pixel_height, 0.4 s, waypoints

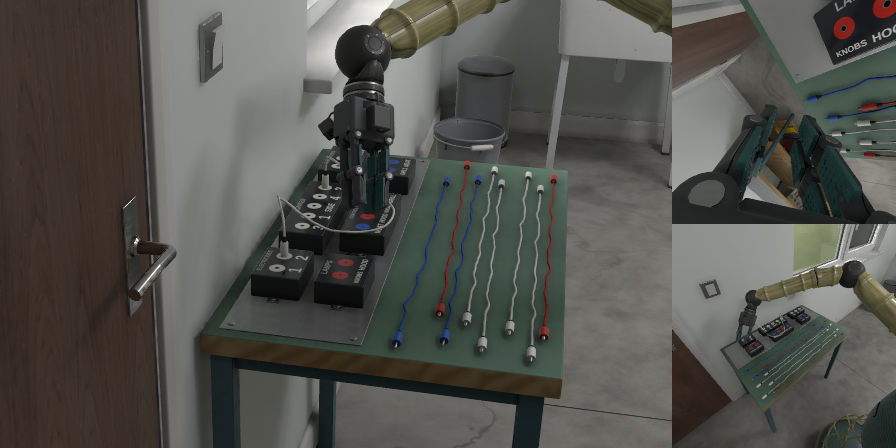R 56 602 1472, 2 79 -61, 85 31 43, 28. Camera 802, 1 40 92, 100 -2 0

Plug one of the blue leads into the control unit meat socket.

R387212194464530477500
